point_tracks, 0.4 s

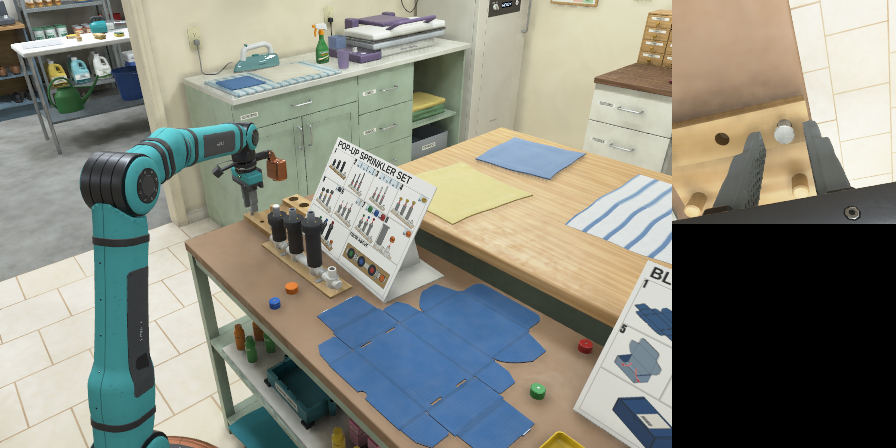R -263 -57 1631, 5 87 49, -61 -36 71, 33. Base. Camera 793, -4 -87 -49
0: (244.9, 168.7, 1.572)
1: (254.2, 207.3, 1.612)
2: (245.8, 201.6, 1.650)
base: (0.000, 0.000, 0.000)

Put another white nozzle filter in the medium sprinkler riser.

0: (245.3, 170.8, 1.575)
1: (254.7, 209.3, 1.616)
2: (246.2, 203.4, 1.653)
